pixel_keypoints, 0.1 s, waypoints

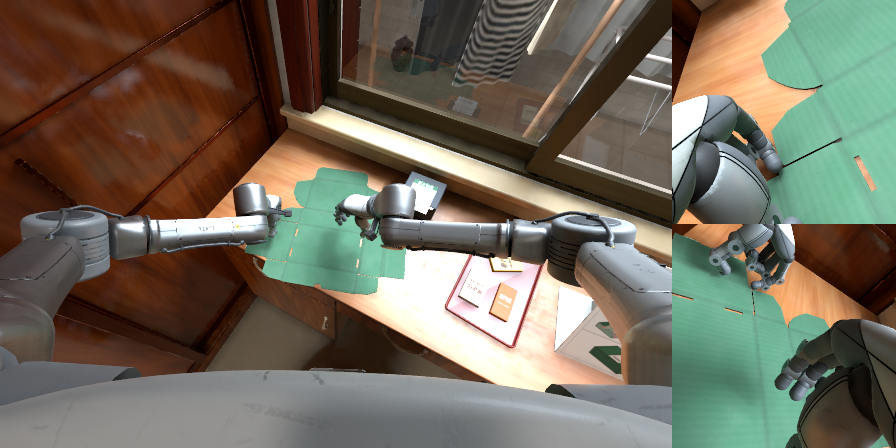R 47 9 880, 0 53 85, -75 -56 35, 59, tips 12 13 134, 25 88 135, 6 88 136, -11 89 131. L -186 6 942, -1 69 73, -4 73 -68, 26, tips 15 -21 122, 17 -80 123, 7 -47 81, -11 -44 72. Base. Head 2 58. Camera 815, 0 -53 -85

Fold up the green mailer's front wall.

R517468500524514502506493499t500500500i500500500m500499499r500500500 L440470483444518488445505481t500500500i500501500m501500501r500501500 B499500500 E499500
